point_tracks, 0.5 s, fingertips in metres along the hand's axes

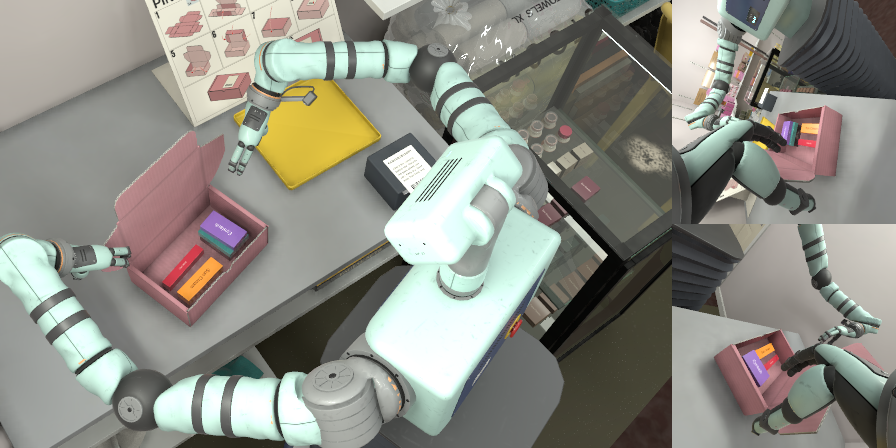R -172 -133 1563, -24 49 84, -39 74 -54, 67, tips 13 -1 106, 17 78 106, 4 79 105. L -410 78 1416, -12 24 96, -93 31 -19, 68, tips 12 1 104, 18 -79 105, 3 -79 105. Base. Camera 2340, 7 -48 -87
0: (256.2, 117.6, 1.463)
1: (256.1, 139.2, 1.587)
2: (236.0, 170.4, 1.540)
3 thumb: (0.013, -0.001, 0.106)
4 index: (0.017, 0.078, 0.106)
5 middle: (0.004, 0.079, 0.105)
10: (89.3, 254.1, 1.300)
11: (76.1, 275.7, 1.408)
12: (125.8, 259.8, 1.425)
13 thumb: (0.012, 0.001, 0.104)
14 index: (0.018, -0.079, 0.105)
15 middle: (0.003, -0.079, 0.105)
base: (0.000, 0.000, 0.000)

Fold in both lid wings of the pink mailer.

0: (226.9, 111.9, 1.450)
1: (212.9, 128.5, 1.569)
2: (207.4, 164.9, 1.527)
3 thumb: (0.013, 0.000, 0.105)
4 index: (0.018, 0.078, 0.105)
5 middle: (0.004, 0.077, 0.105)
10: (101.3, 230.5, 1.318)
11: (85.2, 249.3, 1.425)
12: (132.4, 236.8, 1.443)
13 thumb: (0.012, -0.001, 0.104)
14 index: (0.018, -0.078, 0.105)
15 middle: (0.003, -0.078, 0.105)
